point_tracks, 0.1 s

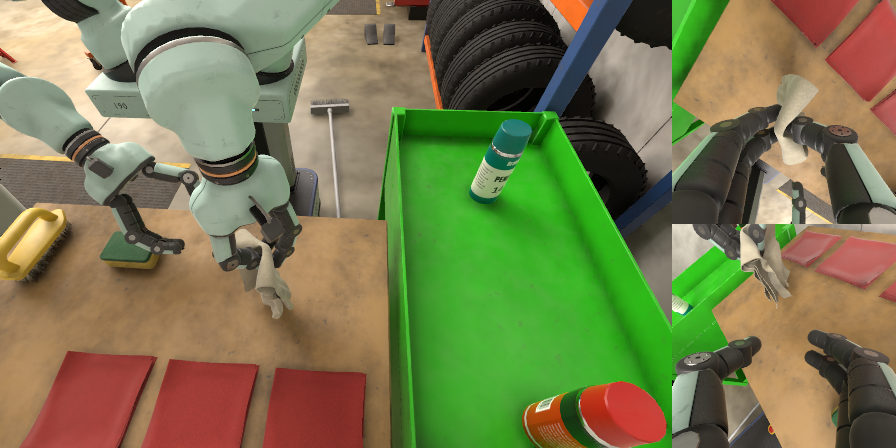R -265 3 577, 70 65 30, -66 75 -7, 60, tips 0 -42 177, 15 41 178, -15 40 178. L -107 45 478, 2 60 80, -76 53 -38, 0, tips 0 9 177, 15 -8 178, -15 -8 178. Camera 1345, -2 -60 -80
0: (127.2, 178.5, 0.541)
1: (202.4, 208.3, 0.580)
2: (171.5, 241.4, 0.574)
3: (0.000, -0.042, 0.177)
4: (0.015, 0.041, 0.178)
5: (-0.015, 0.040, 0.178)
10: (243.1, 200.5, 0.382)
11: (257.1, 257.5, 0.474)
12: (268.5, 249.8, 0.482)
13: (0.000, 0.009, 0.177)
14: (0.015, -0.008, 0.178)
15: (-0.015, -0.008, 0.178)

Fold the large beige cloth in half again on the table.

0: (126.5, 177.8, 0.540)
1: (201.5, 207.9, 0.577)
2: (170.8, 240.7, 0.575)
10: (240.9, 202.1, 0.381)
11: (255.5, 258.9, 0.473)
12: (266.8, 251.1, 0.480)
13: (0.000, -0.020, 0.160)
14: (0.015, 0.014, 0.166)
15: (-0.015, 0.015, 0.167)
